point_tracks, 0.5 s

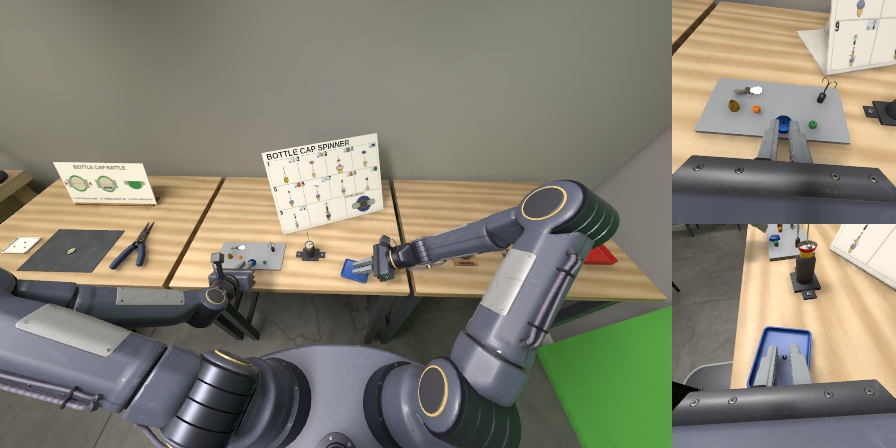R 70 147 745, -81 32 50, 9 -76 64, 15. L -289 133 724, 2 -25 97, 100 2 -1, 12. Base. Camera 685, 0 -64 -77
0: (389.5, 258.5, 0.685)
1: (355.8, 271.9, 0.734)
2: (356.1, 262.6, 0.756)
10: (227.6, 283.1, 0.608)
11: (250.4, 264.3, 0.724)
12: (240.6, 264.1, 0.724)
base: (0.000, 0.000, 0.000)

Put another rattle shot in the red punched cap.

0: (389.5, 258.5, 0.685)
1: (355.8, 270.7, 0.736)
2: (356.1, 263.6, 0.753)
10: (227.6, 283.1, 0.608)
11: (250.4, 264.3, 0.724)
12: (240.5, 264.1, 0.724)
